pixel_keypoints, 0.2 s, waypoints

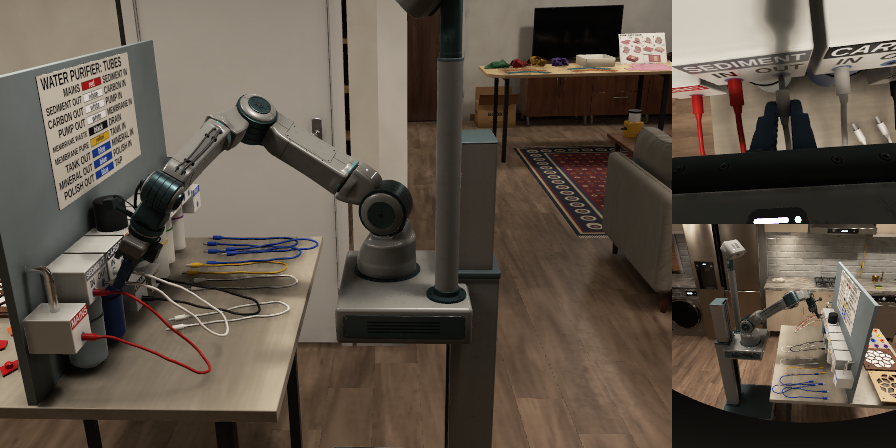R -451 119 1435, -47 82 33, 10 -33 94, 13. Base. Camera 768, -4 -94 -33

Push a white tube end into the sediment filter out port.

R305515501280585505284580497 B500500500
